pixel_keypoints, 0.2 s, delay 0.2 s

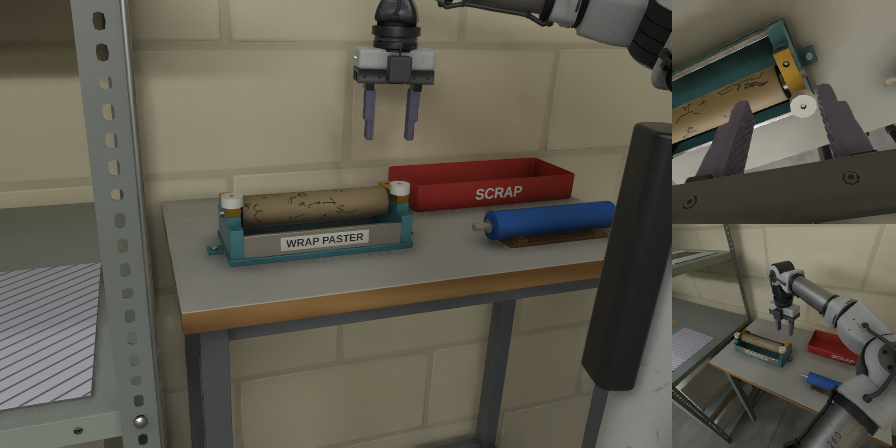R 80 -139 913, -4 94 35, 99 -1 14, 50. Camera 350, 3 -94 -35

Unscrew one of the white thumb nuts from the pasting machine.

R569277482542394509582407455
